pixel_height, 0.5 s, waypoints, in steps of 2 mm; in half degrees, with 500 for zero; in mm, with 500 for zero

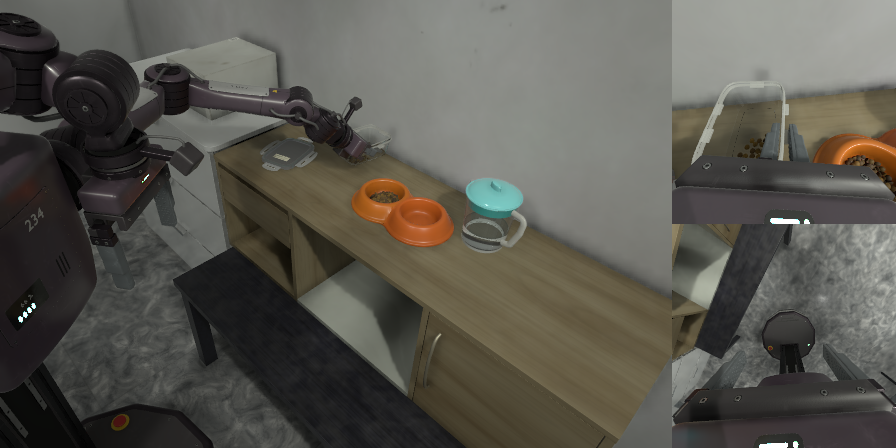R -239 415 463, 0 100 0, -17 0 -99, 110. L 95 676 1147, 60 61 51, 57 11 -81, 12. Camera 1537, 0 63 77, 100 -1 0

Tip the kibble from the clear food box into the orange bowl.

R147245561500500500500 L387142456477468493488
